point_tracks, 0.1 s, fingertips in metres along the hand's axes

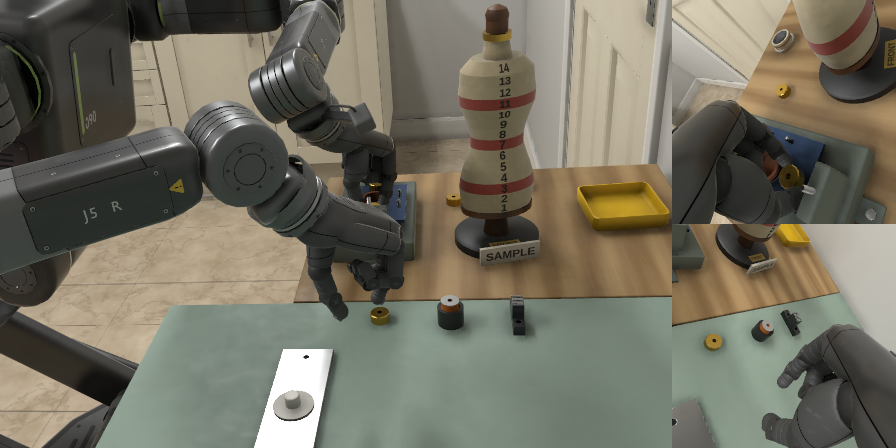R 23 75 725, 10 87 49, 88 -31 37, 15, tips 15 26 124, 15 68 126, 7 43 74, -10 40 66, -21 39 60. L 50 -27 989, 11 87 48, -72 40 -56, 10, tips 13 -29 124, 16 -63 126, 7 -45 63, -10 -41 57, -22 -42 51. Base. Camera 518, -10 -87 -48
0: (347.1, 190.7, 0.667)
1: (342.5, 304.4, 0.718)
2: (373.0, 292.3, 0.731)
3 thumb: (0.015, 0.026, 0.124)
4 index: (0.015, 0.068, 0.126)
5 middle: (0.007, 0.043, 0.074)
6 ring: (-0.010, 0.040, 0.066)
7 little: (-0.021, 0.039, 0.060)
10: (364.5, 119.8, 0.932)
11: (364.5, 207.2, 0.981)
12: (379.7, 198.8, 0.998)
13 thumb: (0.013, -0.029, 0.124)
14 index: (0.016, -0.063, 0.126)
15 middle: (0.007, -0.045, 0.063)
16 ring: (-0.010, -0.041, 0.057)
17 little: (-0.022, -0.042, 0.051)
base: (0.000, 0.000, 0.000)

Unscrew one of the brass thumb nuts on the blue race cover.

0: (346.7, 190.1, 0.667)
1: (342.2, 303.9, 0.718)
2: (372.8, 291.6, 0.732)
5 middle: (0.006, 0.044, 0.074)
6 ring: (-0.010, 0.040, 0.065)
10: (364.9, 120.7, 0.932)
11: (364.1, 208.0, 0.982)
12: (380.6, 199.6, 0.998)
13 thumb: (0.013, -0.027, 0.124)
14 index: (0.015, -0.064, 0.126)
15 middle: (0.007, -0.044, 0.064)
17 little: (-0.022, -0.041, 0.052)
